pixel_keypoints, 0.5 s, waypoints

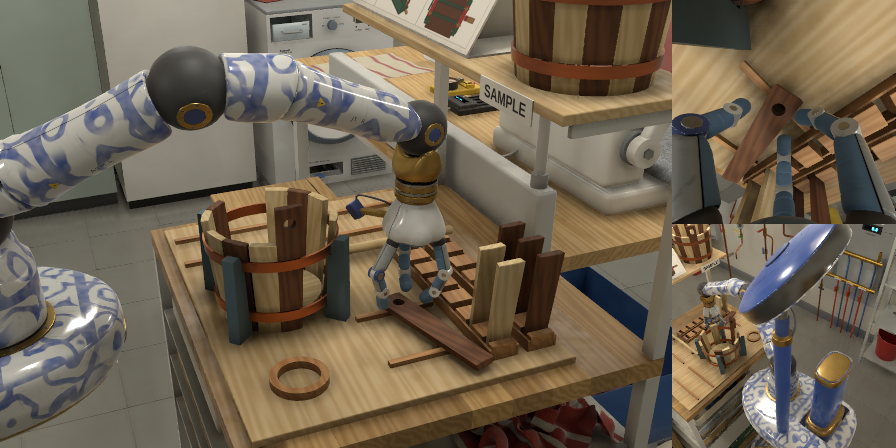R 109 98 1205, -2 91 42, 79 -24 56, 48, tips 0 -50 146, 20 11 147, -20 11 147. Base. Camera 1565, -2 -90 -44

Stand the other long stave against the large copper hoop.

R580493504556612504594592505m500500500 B500500500
